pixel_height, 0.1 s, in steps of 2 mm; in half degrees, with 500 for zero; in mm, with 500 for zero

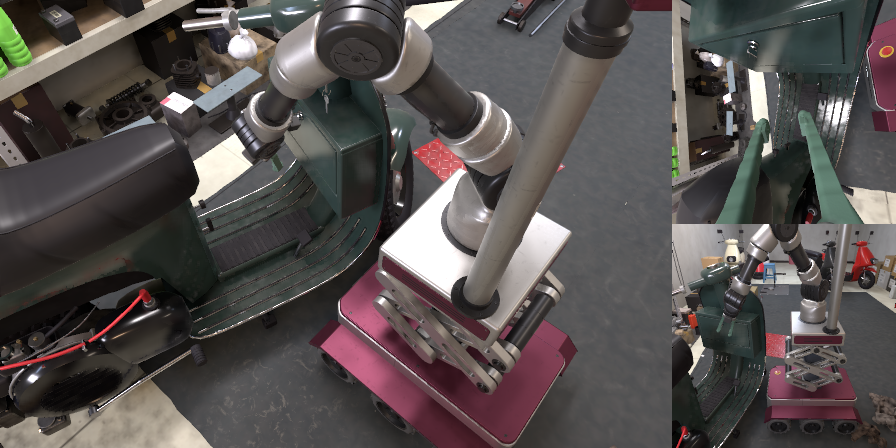R -159 849 802, -7 83 55, 72 42 -55, 45. Camera 1613, 0 81 58, 100 0 0

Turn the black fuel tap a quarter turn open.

R254172346490496513500
